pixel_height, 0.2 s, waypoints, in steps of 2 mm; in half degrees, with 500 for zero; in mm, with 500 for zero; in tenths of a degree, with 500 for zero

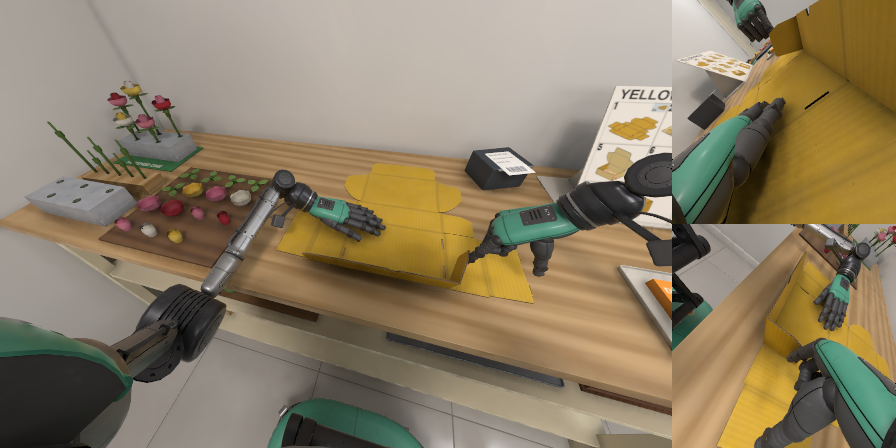R 300 373 238, 11 99 -3, -94 12 32, 72, tips 15 -12 123, 16 104 124, 6 44 74, -10 40 66, -22 39 60. L 8 476 400, 30 95 -4, -93 30 20, 30, tips 56 -104 74, 27 -143 97, 4 -154 101, -19 -145 98, -40 -123 85. Base. Camera 1275, -3 72 69, 100 4 0

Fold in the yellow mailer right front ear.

R482257454493501494501t500501500i499502499m500500500r500500500l500500500 L343242390501503510485t499501501i506510509m508524520r499503503l500500500 B500500500
